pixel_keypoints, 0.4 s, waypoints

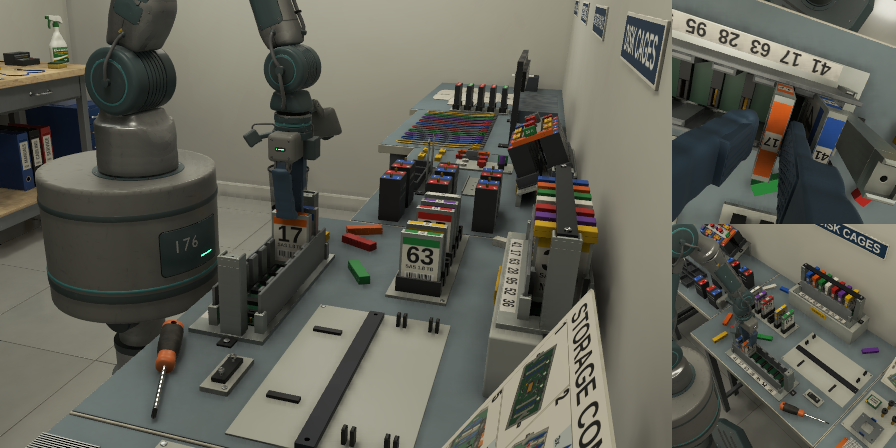R -76 -24 1157, -2 94 34, 29 -32 90, 21. Base. Camera 1343, 2 -94 -34

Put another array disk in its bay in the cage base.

R477343477472450477480441478
